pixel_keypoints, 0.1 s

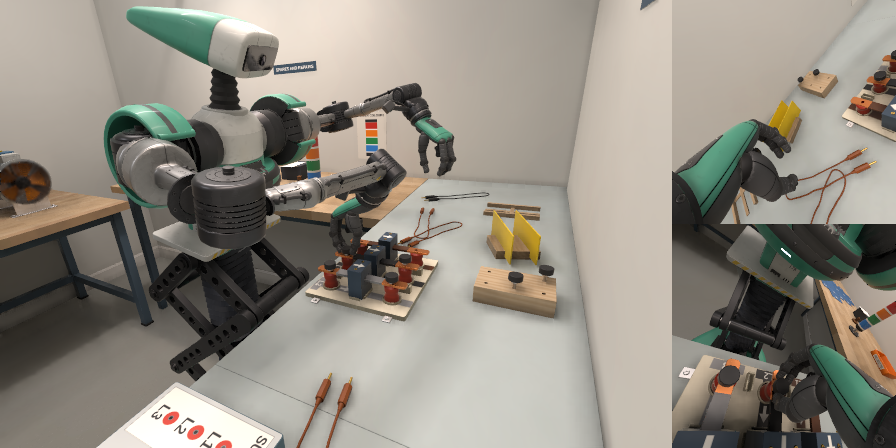R 27 57 828, 5 94 34, -67 -22 71, 18, tips 14 32 123, 23 65 125, 6 64 124, -10 40 64, -21 39 58. L 266 -149 970, 6 93 36, -66 -23 71, 32, tips 15 -24 125, 23 -70 125, 6 -70 125, -10 -40 66, -22 -39 59. Base. Camera 1216, -6 -93 -36

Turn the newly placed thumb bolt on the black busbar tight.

R507460500511537505509532496t507540479i497478492m499480491r500500497l501500498 L598349500589416497602419503t500500500i500501500m500500500r500500500l500499500 B500500500
